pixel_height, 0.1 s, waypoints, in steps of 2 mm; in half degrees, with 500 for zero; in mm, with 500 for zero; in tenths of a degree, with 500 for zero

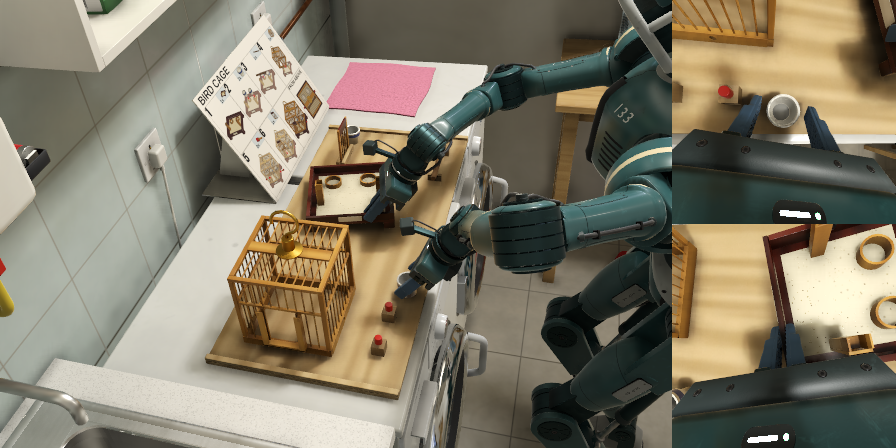R -17 949 1132, -58 82 1, 2 0 100, 8. L 48 958 938, -51 82 26, 44 0 90, 60. Base. Camera 1852, -6 65 76, 100 9 0

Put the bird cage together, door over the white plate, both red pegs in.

R381208452500465500493 L408278447 B500499500
